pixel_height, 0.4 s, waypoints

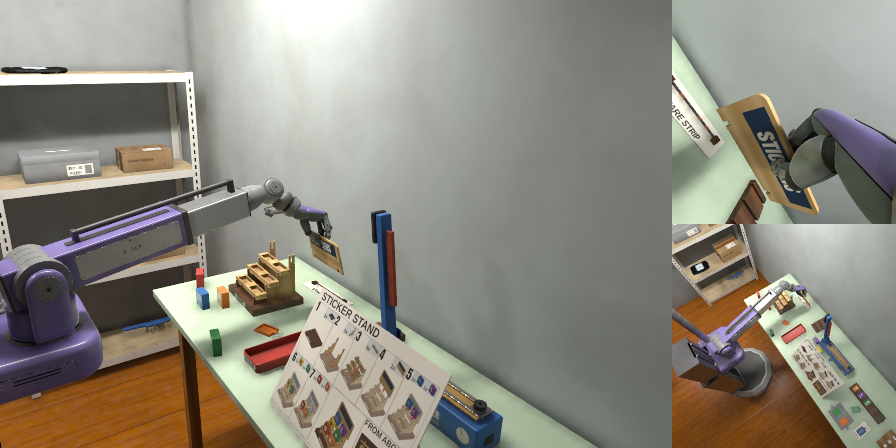R -36 564 1516, 39 87 -31, 77 -11 63, 0, tips 16 40 122, 21 57 122, 4 54 123, -12 52 119, -28 52 107. Base. Camera 797, 0 31 95, 100 -1 0

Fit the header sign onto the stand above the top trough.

R286222267508500494499t500520491i499491497m500493497r500498499l500501500 B500500500
